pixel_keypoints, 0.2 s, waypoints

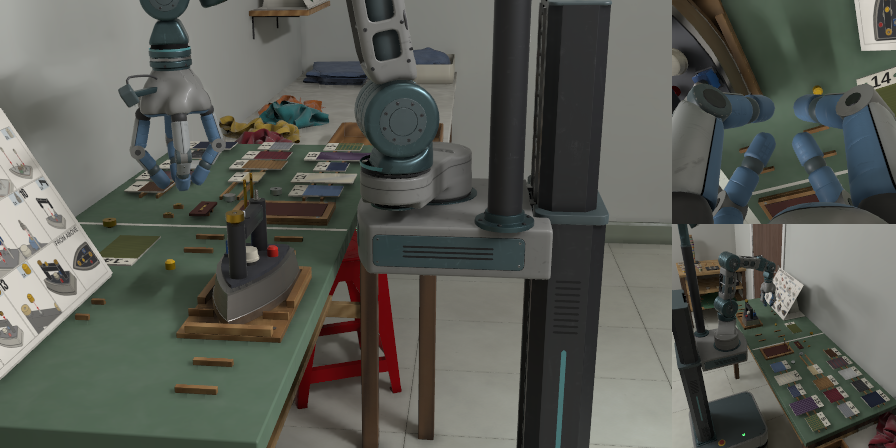R -231 -72 1311, 3 95 30, -29 -28 91, 30, tips 0 -25 157, 25 0 157, 0 24 157, -25 0 157. Base. Camera 493, -2 -95 -31

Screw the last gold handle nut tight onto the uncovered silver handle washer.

R324314540332435542329424537i500500500m500500500r501500500 B500500500
